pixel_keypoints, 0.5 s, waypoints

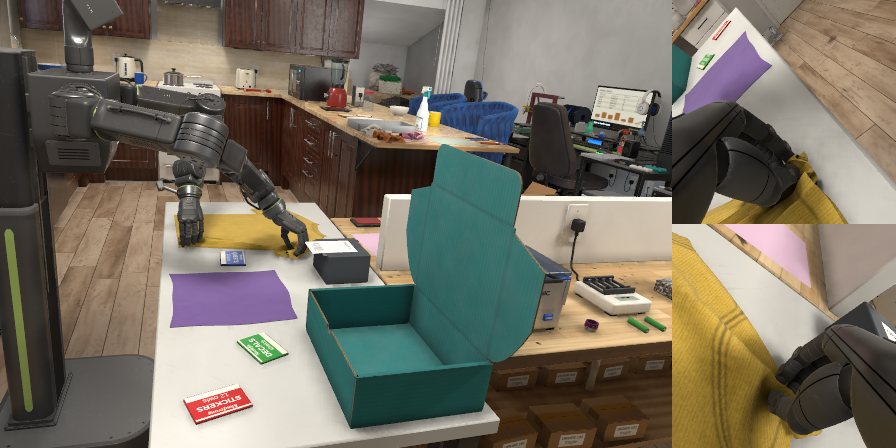R -116 71 1382, -6 95 32, 100 6 3, 1, tips 14 38 101, 18 51 105, 3 52 104, -11 50 103, -23 52 92. L -408 47 1369, -9 95 31, -28 -32 90, 0, tips 15 -39 101, 17 -51 106, 4 -48 105, -10 -43 103, -23 -44 92. Base. Camera 1302, 9 -95 -31

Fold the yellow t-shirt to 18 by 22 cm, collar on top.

R455475500452537500457538500t505528482i499479491m501489496r500497500l500497500 L349462500349523501349527501t504470478i499526487m500511494r500500500l500499500 B500500500
